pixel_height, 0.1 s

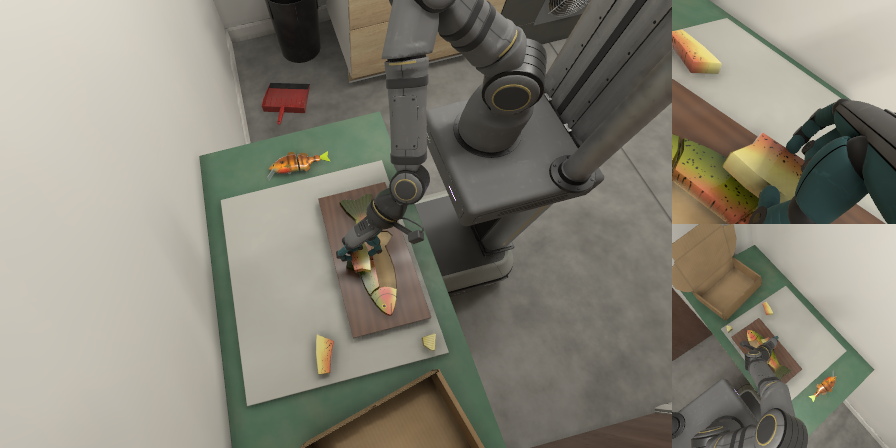R 0 765 243, 3 96 -26, -97 -3 -23, 22, tips 14 16 91, 14 63 92, 5 38 53. Base. Camera 838, -6 92 39, 100 7 0

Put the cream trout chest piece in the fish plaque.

R380266065500509500485t500507498i501493498m500500500
